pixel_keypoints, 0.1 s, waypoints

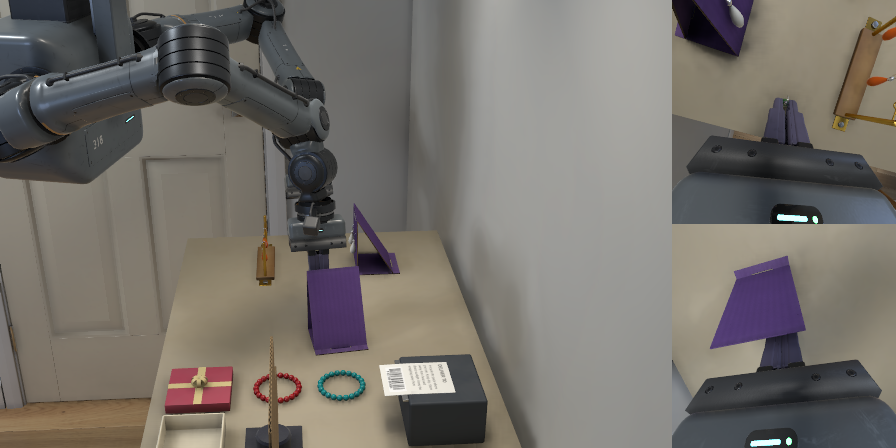R -28 110 1496, 5 97 24, -99 8 -12, 4. L -49 16 1803, 9 99 -5, -98 8 -17, 7. Base. Camera 798, -1 -91 -42

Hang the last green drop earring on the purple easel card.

R479493501493591501473594500 L471425500470509500480509500 B500500500
